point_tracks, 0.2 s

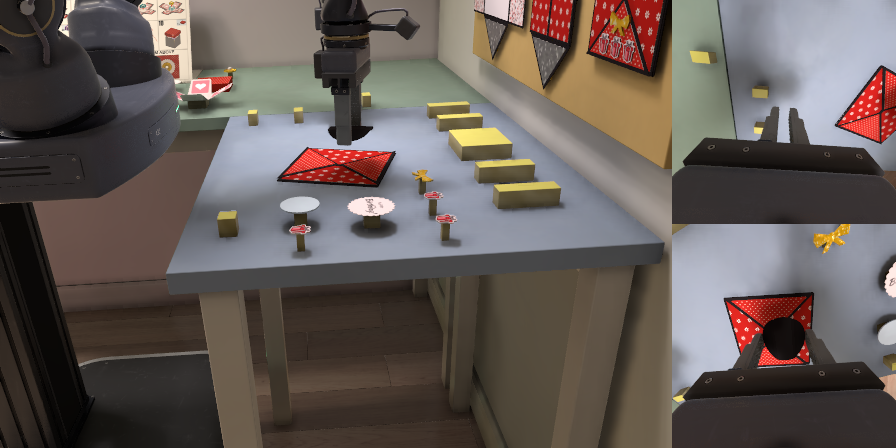R 20 -139 864, 4 91 42, -23 42 -88, 61. L 11 -282 1083, 4 90 43, 6 43 -90, 14. Camera 313, -4 -90 -43
0: (345.7, 44.8, 0.813)
1: (353.9, 121.5, 0.899)
2: (342.5, 136.7, 0.828)
10: (338.6, 1.9, 1.032)
11: (341.5, 72.6, 1.068)
12: (340.3, 69.1, 1.098)

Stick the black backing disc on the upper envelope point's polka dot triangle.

0: (356.5, 54.0, 0.836)
1: (364.1, 127.9, 0.922)
2: (352.4, 143.4, 0.851)
10: (338.7, 2.0, 1.032)
11: (341.5, 72.8, 1.068)
12: (340.3, 69.3, 1.098)
